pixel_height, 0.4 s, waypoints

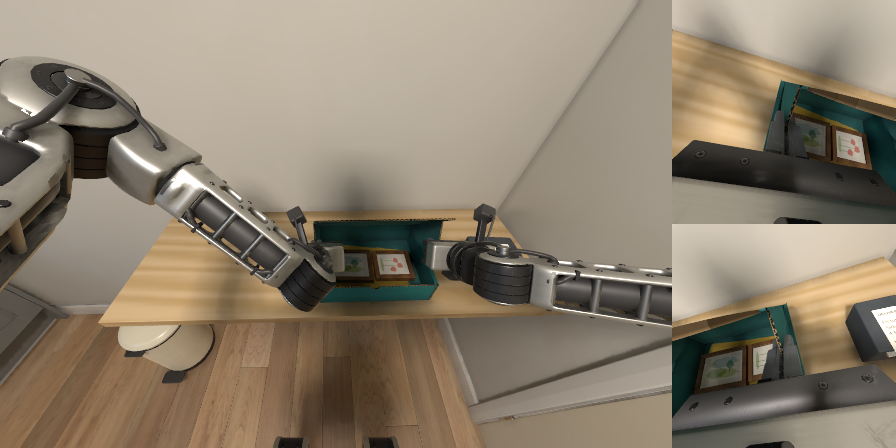R 225 396 333, -1 60 80, 100 3 -1, 2. L -45 395 327, -3 60 80, 100 -3 6, 2. Base. Head 0 45. Camera 547, 0 71 71, 100 0 0

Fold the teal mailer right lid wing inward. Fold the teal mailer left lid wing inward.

R430259110532500501498 L316261110532500500498 B500500500 E501500
